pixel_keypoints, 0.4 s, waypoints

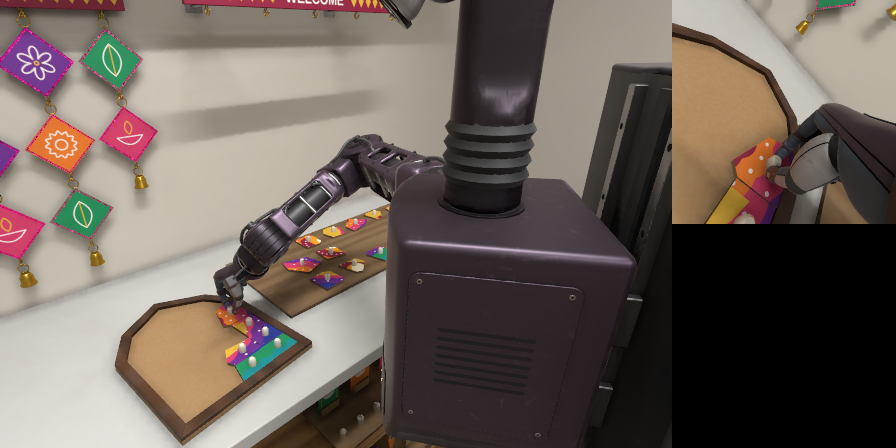R -209 165 794, -4 90 44, -80 -29 53, 3, tips 13 28 104, 13 50 106, 5 37 61, -9 34 53, -18 33 48. Base. Camera 1255, -3 -91 -40

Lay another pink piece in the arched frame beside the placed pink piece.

R390544501400626499390617503t500498500i499502500m500500500r500500500l500500501
